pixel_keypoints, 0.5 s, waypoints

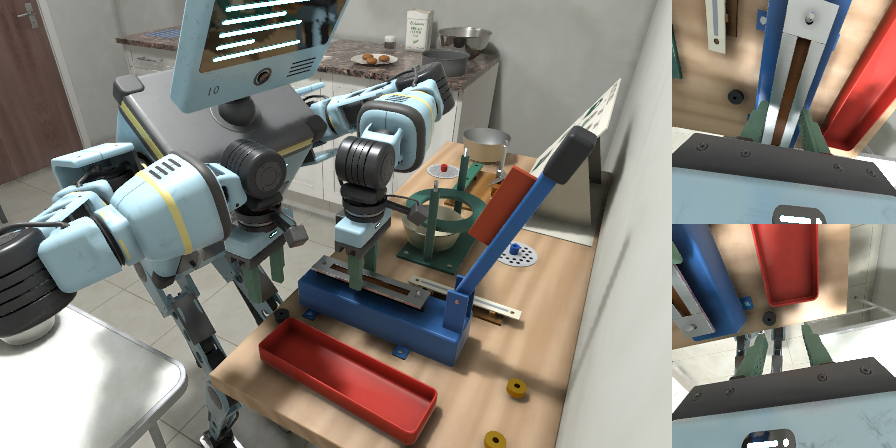R -113 99 753, 1 85 53, -51 46 -73, 48. L 47 86 793, 1 85 53, -51 46 -73, 43. Base. Camera 1434, -1 -85 -53

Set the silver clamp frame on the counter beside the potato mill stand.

L527467485518573489534546485
